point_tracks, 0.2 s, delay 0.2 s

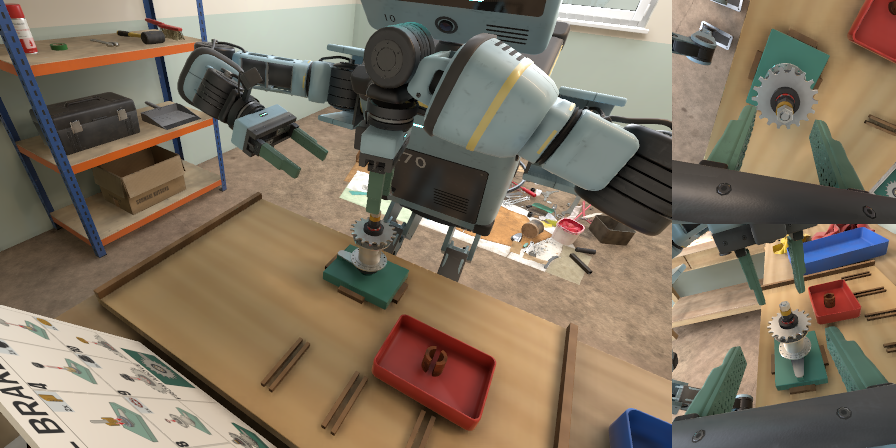R -49 -108 615, 78 60 -17, -51 47 -72, 74. L 69 -44 573, -5 80 59, -37 53 -76, 50. Base. Camera 495, 6 -81 -59
0: (253.8, 121.1, 0.635)
1: (320.9, 150.7, 0.649)
2: (289.7, 169.8, 0.581)
10: (388.7, 122.3, 0.502)
11: (371.5, 206.3, 0.547)
12: (383.9, 185.3, 0.600)
base: (0.000, 0.000, 0.000)

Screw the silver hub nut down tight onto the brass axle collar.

0: (253.9, 121.1, 0.635)
1: (321.1, 150.7, 0.649)
2: (289.9, 169.7, 0.582)
10: (427.4, 102.1, 0.460)
11: (410.2, 196.0, 0.503)
12: (410.8, 172.7, 0.559)
